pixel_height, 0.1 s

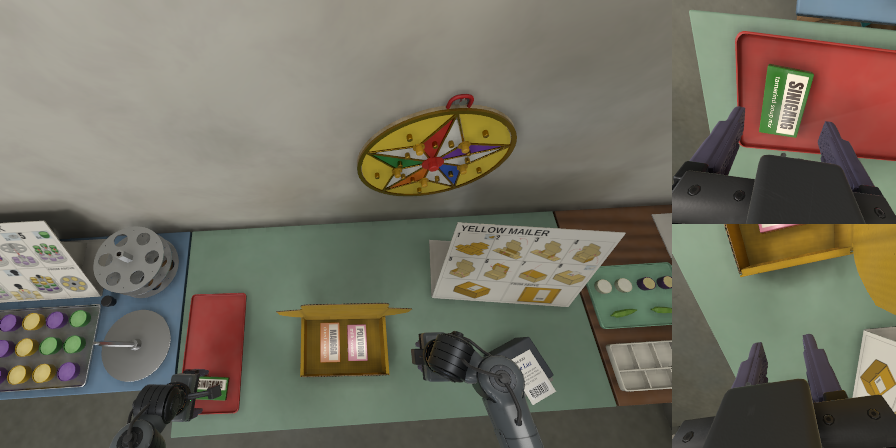R 212 850 -13, 0 100 0, -2 0 100, 40. L -360 950 -101, 0 100 0, 4 0 100, 79. Base. Head 0 69. Camera 1032, 0 93 36, 100 0 0

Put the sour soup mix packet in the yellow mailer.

R422355182500500500501 L198390081500500500500 B500500500 E501500
